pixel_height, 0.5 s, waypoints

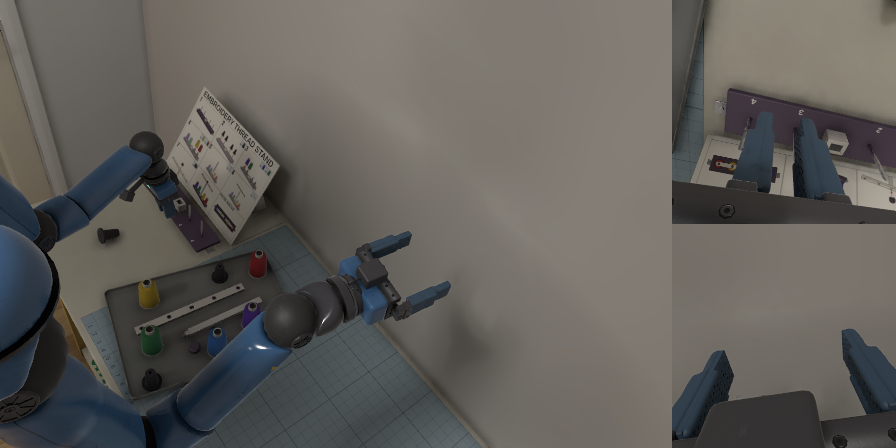R 237 618 507, 87 -9 48, 48 0 -87, 94. L -272 1067 972, 12 99 8, -66 2 75, 21. Base. Camera 1198, 12 73 67, 99 -17 0

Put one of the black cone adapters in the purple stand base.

R422264579500500500500 L153209116486422508523 B500500500
